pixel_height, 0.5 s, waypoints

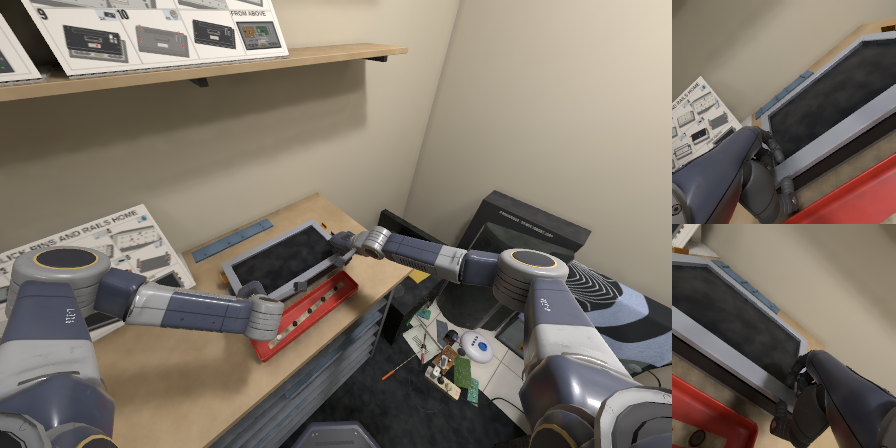R 7 619 499, -10 99 13, -62 -16 77, 12, tips 17 28 107, 17 65 108, 6 45 63, -11 43 56, -22 42 51. L -218 619 321, -9 99 13, 61 16 -77, 12, tips 18 -28 107, 18 -65 108, 6 -45 62, -10 -42 56, -22 -42 51. Base. Camera 677, 0 68 73, 100 0 0

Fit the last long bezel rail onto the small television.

R337258046500500500488t500505497i501492497m500500500r500500500l501499501 L261306046500500500488t500493496i501509496m500501501r500499499l501501501 B500500499
